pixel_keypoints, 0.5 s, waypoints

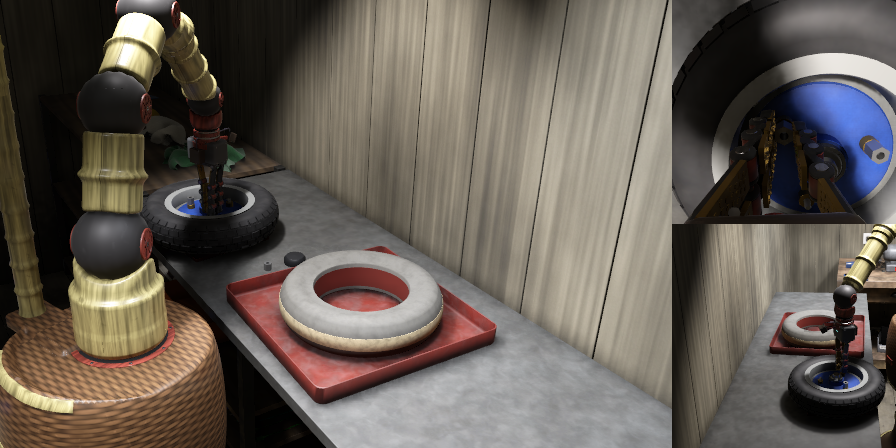R -318 -45 1837, -3 91 42, -83 -25 50, 16. Base. Camera 849, 3 -91 -42

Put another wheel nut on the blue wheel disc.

R372406500373475500375470501 B500500500
